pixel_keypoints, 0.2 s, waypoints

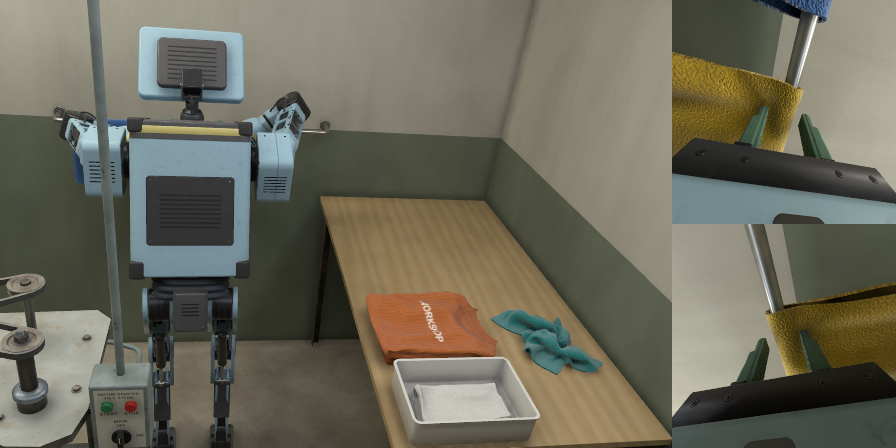R -445 -362 2385, -17 -58 79, -13 81 57, 44. L -614 -364 2354, -12 -58 80, 13 -81 -57, 44. Base. Camera 1981, 11 -87 -47

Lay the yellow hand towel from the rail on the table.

R384380500384348501384367498 L335378500338346501338364499 B500500500
